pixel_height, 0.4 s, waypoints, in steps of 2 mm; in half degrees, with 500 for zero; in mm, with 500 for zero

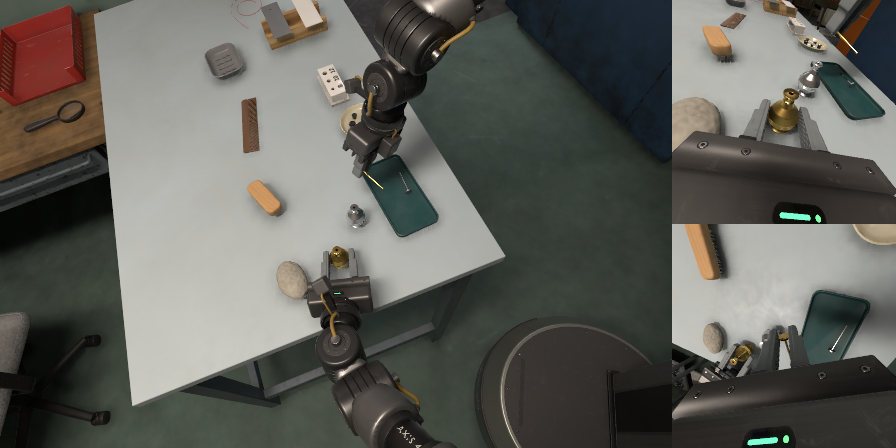R -34 644 454, -31 95 -7, 64 26 72, 14. L -89 719 300, -6 34 94, 100 0 6, 38. Camera 1596, -12 88 46, 99 13 0

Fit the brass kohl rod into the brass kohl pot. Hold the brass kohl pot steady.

R351187483511469552496 L338256438500500500495
